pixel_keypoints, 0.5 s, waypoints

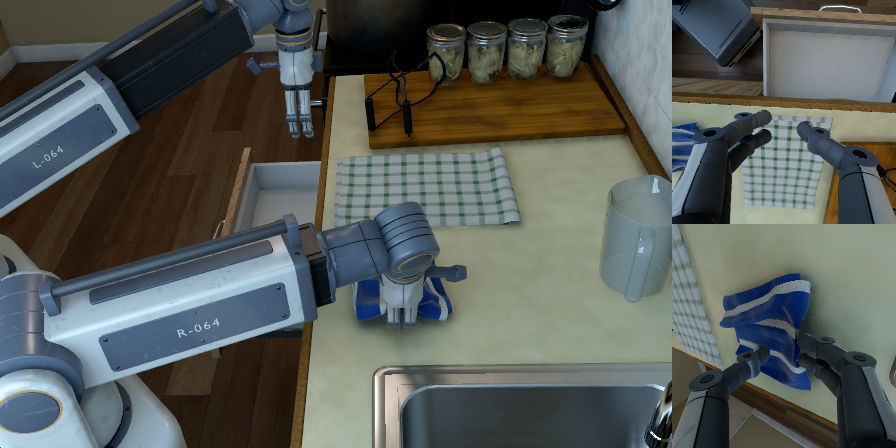R 96 105 1047, 6 37 93, -1 93 -37, 29, tips 0 -24 145, 12 22 147, -12 22 147. L -58 -178 1254, 7 79 61, 4 -61 79, 26, tips 0 23 145, 12 -21 147, -12 -21 146. Camera 1693, -7 -79 -61

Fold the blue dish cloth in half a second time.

R570514502561549499568597491t500500500i500500500m500501500 L460255500468341498466358502t500500500i500500501m500500500
